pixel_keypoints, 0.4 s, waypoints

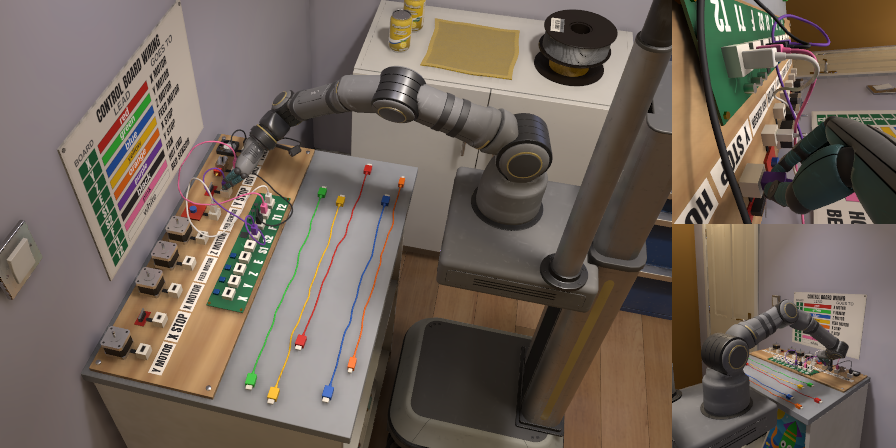R -242 -90 1516, -66 51 55, -23 56 -80, 1, tips 11 30 104, 13 49 106, 5 38 53. Base. Camera 1960, 0 -68 -74

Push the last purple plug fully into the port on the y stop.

R422396496392437497390442501t500499500i500501500m500500500 B500500500
